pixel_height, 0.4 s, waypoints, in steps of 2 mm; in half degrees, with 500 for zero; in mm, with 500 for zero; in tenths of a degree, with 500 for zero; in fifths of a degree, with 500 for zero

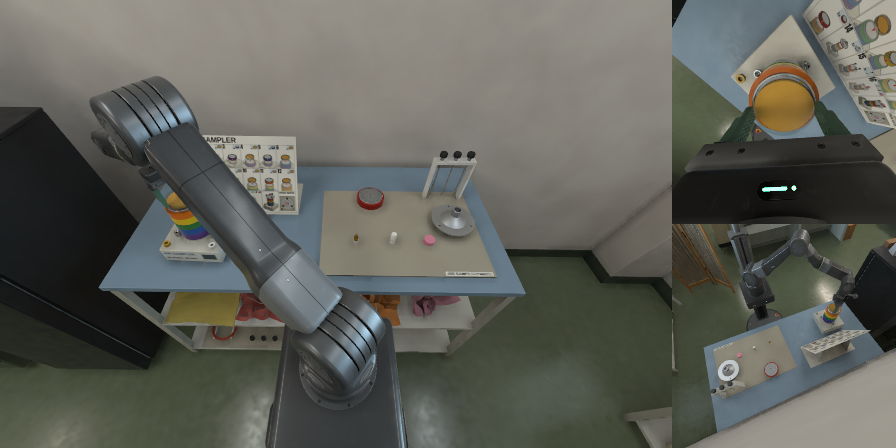R -488 581 620, 0 100 0, 60 0 80, 86. Base. Head 1 49. Camera 1571, 0 76 65, 100 0 0

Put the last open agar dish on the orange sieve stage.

R179195492500500500495 E499500
